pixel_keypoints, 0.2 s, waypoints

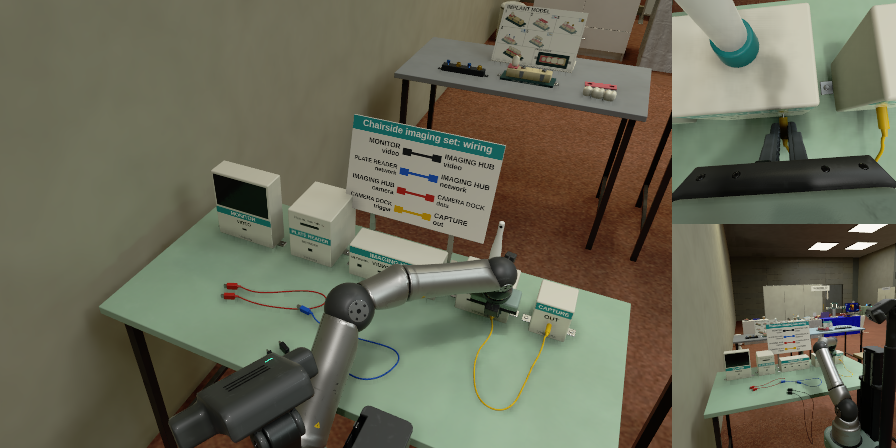R 401 222 1411, 19 50 85, 90 26 -35, 10. Base. Camera 1071, 0 -81 -59

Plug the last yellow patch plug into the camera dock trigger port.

R658598505652623504660627506 B500500500
